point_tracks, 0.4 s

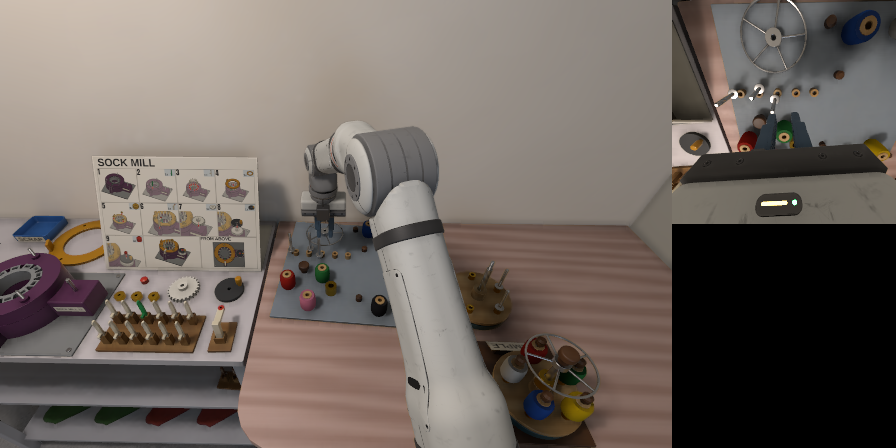R -30 22 895, 1 76 65, 100 1 -2, 21. Base. Camera 721, 0 -76 -65
0: (322.6, 195.2, 0.817)
1: (316.4, 231.2, 0.896)
2: (331.4, 231.3, 0.895)
base: (0.000, 0.000, 0.000)

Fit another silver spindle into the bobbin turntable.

0: (316.1, 195.2, 0.823)
1: (310.4, 230.8, 0.901)
2: (325.2, 231.0, 0.901)
